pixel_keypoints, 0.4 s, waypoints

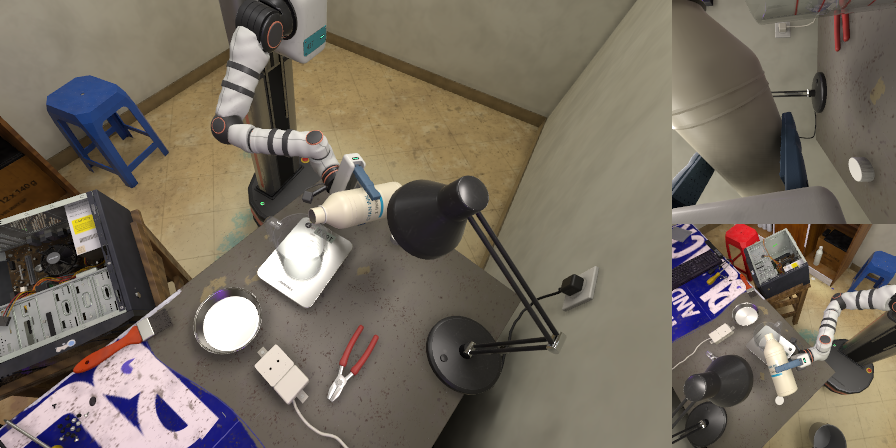R 59 -13 740, 45 77 -45, -28 61 74, 77. Camera 1515, 5 -53 -84

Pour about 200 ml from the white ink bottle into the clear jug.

R502435498530470501519504494
